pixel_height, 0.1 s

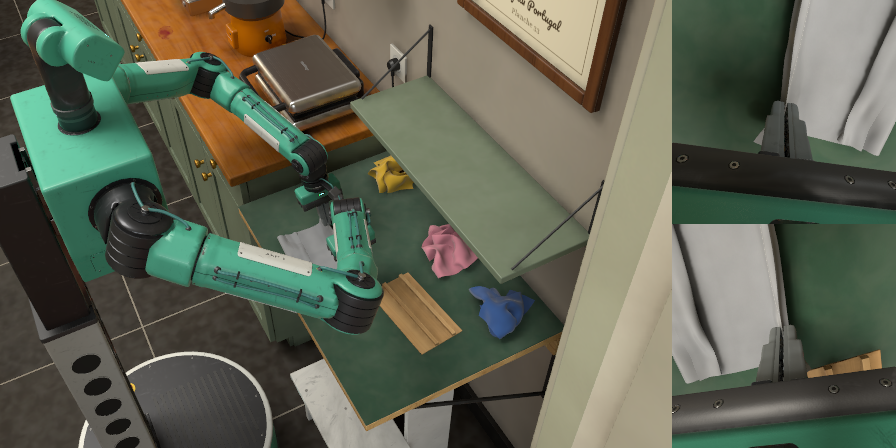R -31 1451 1251, 3 99 17, 90 -10 43, 2. L -100 1450 1397, 15 99 -9, -90 10 -43, 2. Base. Camera 1504, -4 72 69, 100 5 0

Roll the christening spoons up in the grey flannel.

R344260068503500494498 L318218069503500494498 B500500500
